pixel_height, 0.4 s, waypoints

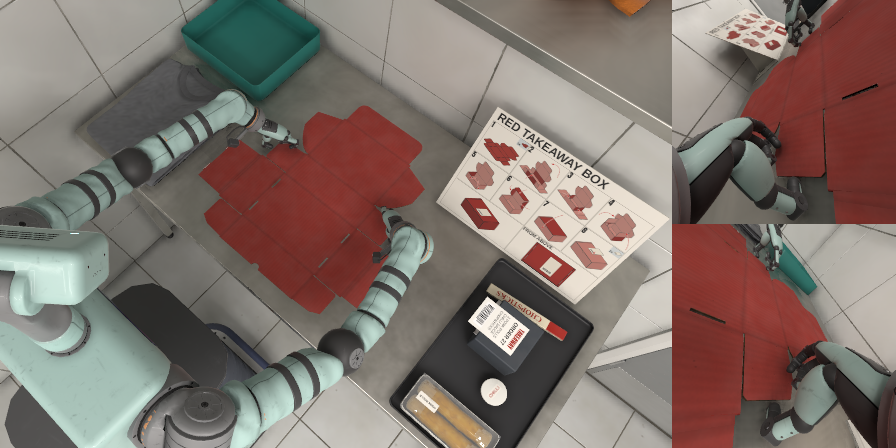R 145 1185 496, -1 100 8, -20 -8 98, 29, tips 12 10 91, 13 67 91, 5 36 62. L -140 1186 741, 8 100 0, -100 8 5, 28, tips 13 -11 90, 13 -68 91, 5 -37 63. Base. Camera 1185, 1 92 40, 100 -1 0

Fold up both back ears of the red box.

R385230000500500500502t503497499i500500500m500500500 L282149000500500500501t500501501i500501500m500500499 B500500500
